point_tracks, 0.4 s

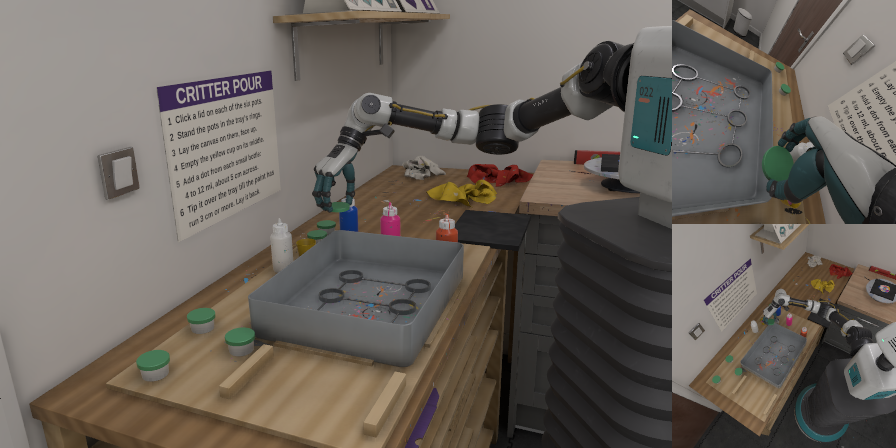R 3 -50 1361, 4 95 31, -77 23 -60, 51, tips 15 11 125, 24 77 126, 6 77 125, -10 43 57, -22 41 52. Base. Camera 568, -4 -95 -32
0: (334.2, 152.3, 1.323)
1: (347.6, 199.0, 1.382)
2: (324.7, 205.2, 1.340)
3: (0.015, 0.011, 0.125)
4: (0.024, 0.077, 0.126)
5: (0.006, 0.077, 0.125)
6: (-0.010, 0.043, 0.057)
7: (-0.022, 0.041, 0.052)
base: (0.000, 0.000, 0.000)

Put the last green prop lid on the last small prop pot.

0: (334.3, 152.2, 1.322)
1: (345.3, 199.6, 1.377)
2: (327.2, 204.6, 1.343)
3: (0.014, 0.019, 0.124)
4: (0.023, 0.073, 0.125)
5: (0.006, 0.074, 0.125)
7: (-0.021, 0.041, 0.053)
base: (-0.027, -0.014, -0.073)
